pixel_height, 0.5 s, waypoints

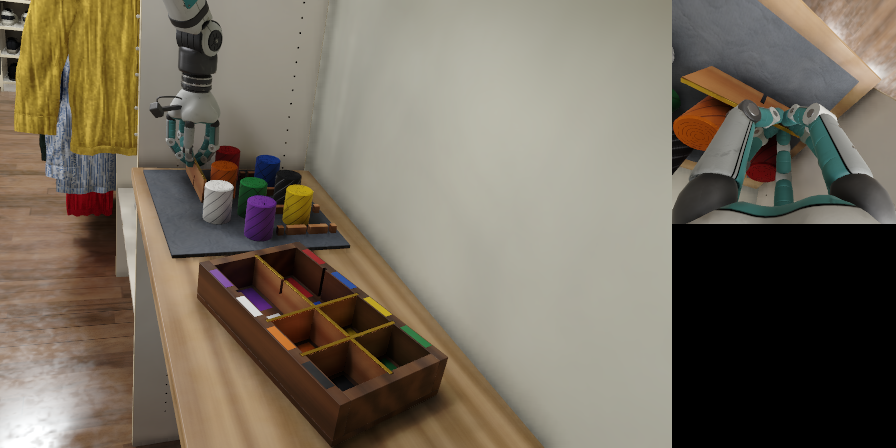R -235 443 1170, 0 100 0, -2 0 100, 8, tips 0 -12 144, 7 -3 142, 8 8 143, -8 10 144, -13 -2 144. Base. Camera 503, 7 42 91, 99 -16 0

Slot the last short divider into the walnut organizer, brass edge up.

R199131130500513500492t500510494i489505492m489489490r510486489l517504489 B500500500
